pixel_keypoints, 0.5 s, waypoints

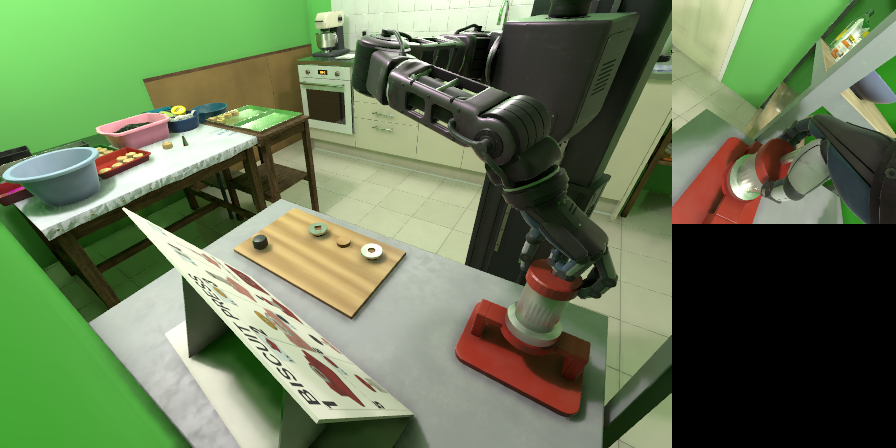R 287 66 405, 7 81 58, 73 36 -58, 53, tips 13 7 105, 21 73 105, 5 74 105, -8 33 49, -18 33 44. Base. Camera 1327, -7 -81 -58

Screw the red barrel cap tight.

R753460502705553508727601497t501516499i498490500m500490499r500501499l500501499 B500500500
